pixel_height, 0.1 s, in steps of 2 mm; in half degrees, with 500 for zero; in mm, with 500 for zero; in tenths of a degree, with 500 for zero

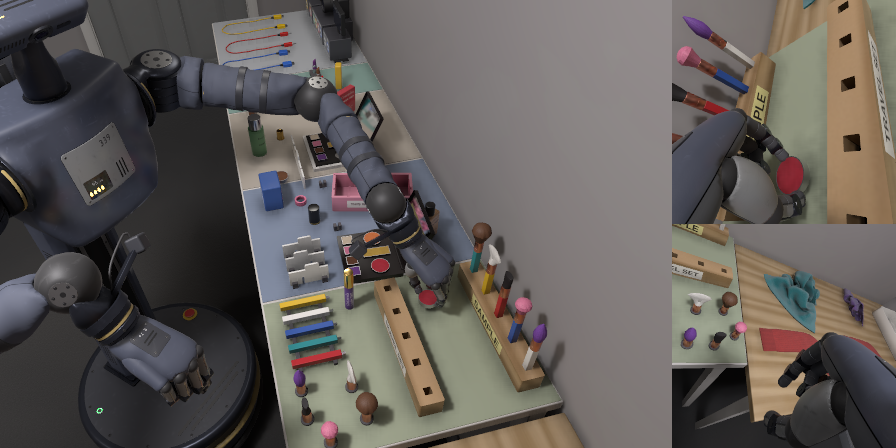R -236 696 395, 0 100 0, 93 0 -36, 16, tips 15 25 124, 15 69 126, 7 44 74, -10 40 66, -22 40 59. L 152 882 679, 12 99 8, -69 3 72, 21, tips 15 -21 124, 15 -71 125, 7 -44 69, -9 -40 61, -20 -40 55. Base. Camera 1735, -3 70 71, 100 4 0

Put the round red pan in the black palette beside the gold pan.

R186380520500500500501t500500500i500499500m500500500r500500500l500500500 L427281450500499500485t501490498i501509498m500500497r499500497l500500499 B500500500
